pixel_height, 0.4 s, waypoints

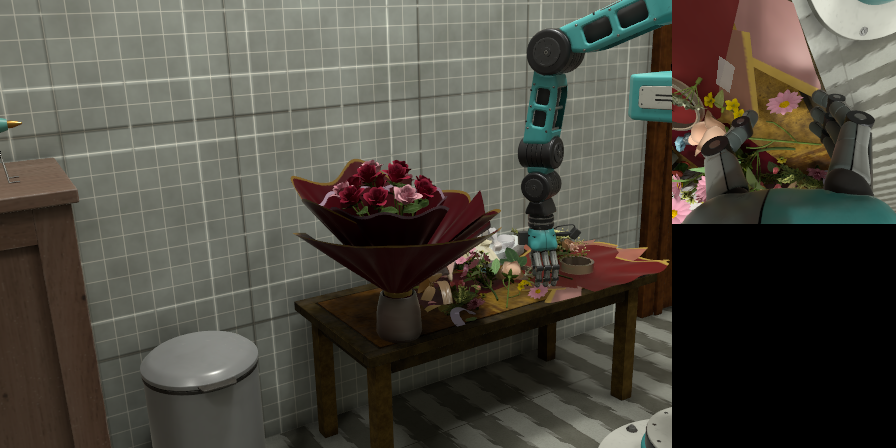R 469 551 1490, 2 100 0, 3 0 -100, 56, tips 0 -36 122, 19 35 123, 0 35 124, -19 34 123. Camera 604, -1 25 97, 100 6 0

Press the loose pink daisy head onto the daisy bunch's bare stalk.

R536281036499446483501t500500500i500499500m500500500r500500500
